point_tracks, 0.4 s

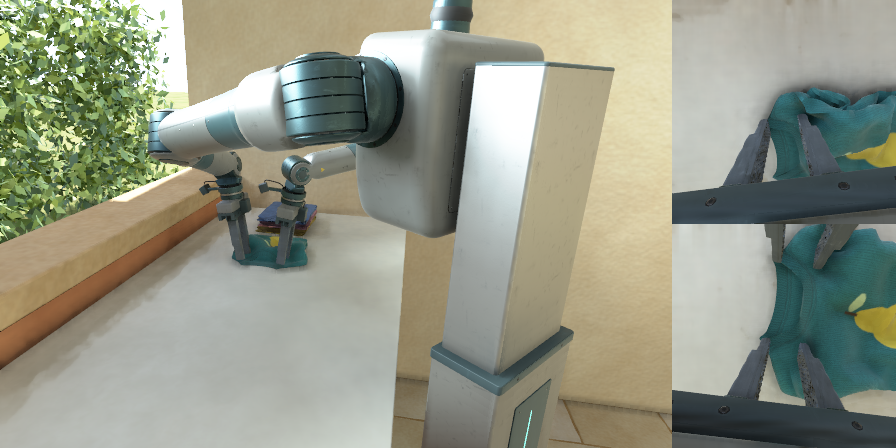R -152 94 1308, -19 92 33, 16 -31 94, 38. L -272 83 1327, 12 95 28, 17 -30 94, 38. Base. Camera 1339, 3 -95 -32
0: (288.5, 217.1, 1.268)
1: (279.4, 259.5, 1.281)
2: (284.9, 252.0, 1.335)
10: (234.5, 212.2, 1.292)
11: (245.6, 247.9, 1.354)
12: (238.4, 255.1, 1.299)
base: (0.000, 0.000, 0.000)

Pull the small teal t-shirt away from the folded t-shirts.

0: (288.5, 218.0, 1.270)
1: (279.4, 260.3, 1.283)
2: (285.0, 252.7, 1.337)
10: (234.4, 213.0, 1.294)
11: (245.4, 248.6, 1.356)
12: (238.2, 255.9, 1.301)
